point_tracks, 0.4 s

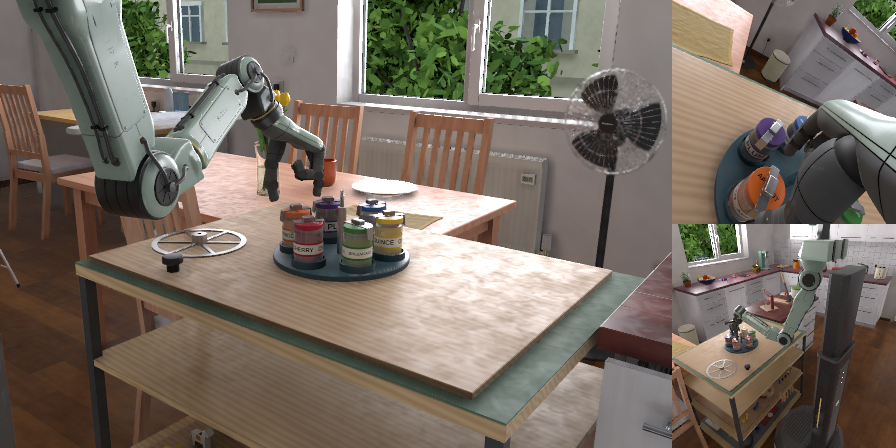R -81 -68 1364, -1 96 28, 87 -12 47, 51, tips 20 8 148, 20 104 150, 8 52 89, -13 48 79. Base. Camera 457, 1 -96 -27
0: (295.0, 131.4, 1.331)
1: (279.4, 191.6, 1.348)
2: (310.7, 188.2, 1.381)
3: (0.020, 0.008, 0.148)
4: (0.020, 0.104, 0.150)
5: (0.008, 0.052, 0.089)
6: (-0.013, 0.048, 0.079)
base: (0.000, 0.000, 0.000)

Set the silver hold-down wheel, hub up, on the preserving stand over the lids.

0: (294.9, 109.8, 1.320)
1: (279.0, 170.9, 1.336)
2: (310.6, 168.0, 1.369)
4: (0.020, 0.105, 0.150)
6: (-0.013, 0.048, 0.080)
